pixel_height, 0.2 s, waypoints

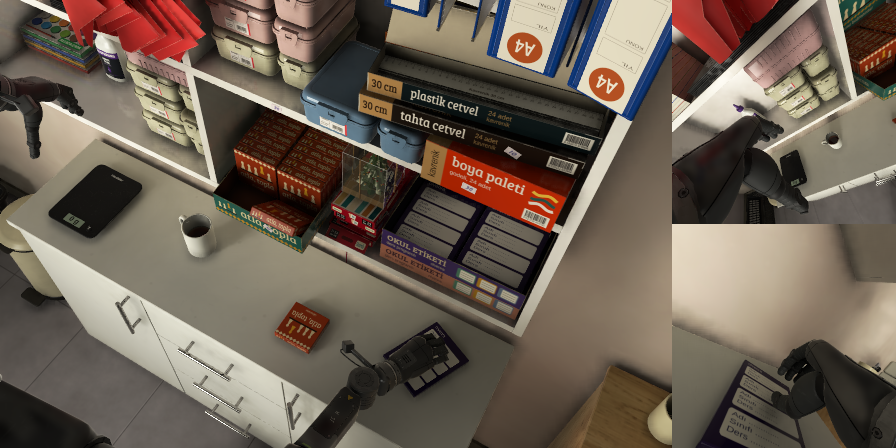R 223 1426 666, 54 77 35, 64 -64 42, 25, tips 14 27 124, 21 67 125, 4 67 125, -13 67 122, -27 70 109. L -504 863 835, 0 100 0, -42 0 -91, 96, tips 15 12 123, 21 -106 124, 4 -106 125, -13 -107 122, -28 -104 102. Camera 1470, 0 81 59, 100 0 0

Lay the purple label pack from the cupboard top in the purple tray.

R415360035499499500501t500499500i500499500m500499500r500499500l500499500 L055129608500500500500
